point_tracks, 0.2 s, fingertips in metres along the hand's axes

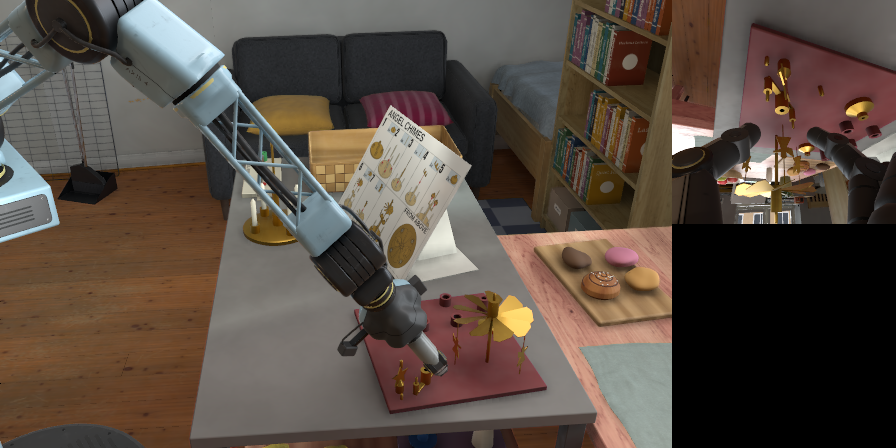R 148 213 1102, 48 59 65, -44 -47 76, 53, tips 0 -39 176, 30 125 157, 0 37 178, -30 122 160. Camera 798, -2 -88 -48
0: (393.4, 313.4, 1.024)
1: (435.3, 363.1, 1.074)
2: (411.6, 336.2, 1.130)
3 thumb: (0.000, -0.039, 0.176)
4 index: (0.030, 0.125, 0.157)
5 middle: (0.000, 0.037, 0.178)
6 ring: (-0.030, 0.122, 0.160)

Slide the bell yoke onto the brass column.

0: (393.4, 319.2, 1.029)
1: (432.5, 365.5, 1.085)
2: (413.9, 344.1, 1.129)
3 thumb: (0.000, -0.030, 0.176)
5 middle: (0.000, 0.028, 0.178)
6 ring: (-0.030, 0.125, 0.156)
